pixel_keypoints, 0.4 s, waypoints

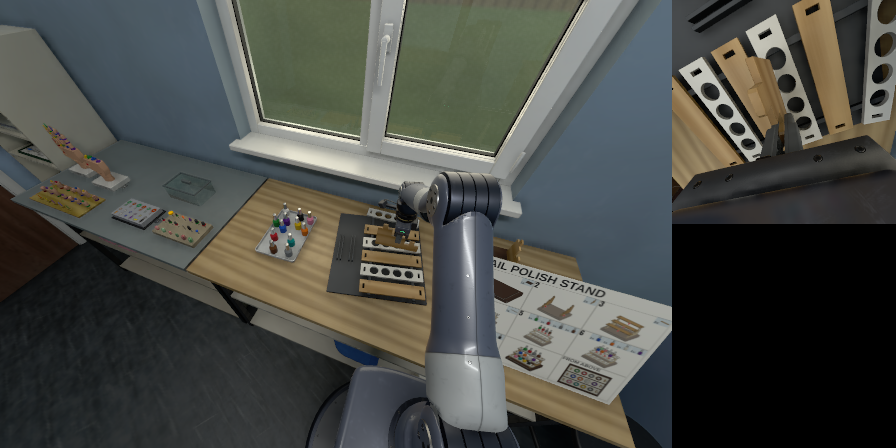R 232 55 908, 0 66 75, 27 -72 64, 5. Base. Camera 810, 0 -66 -75

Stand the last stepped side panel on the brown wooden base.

R587490496576523502578521492 B500500500
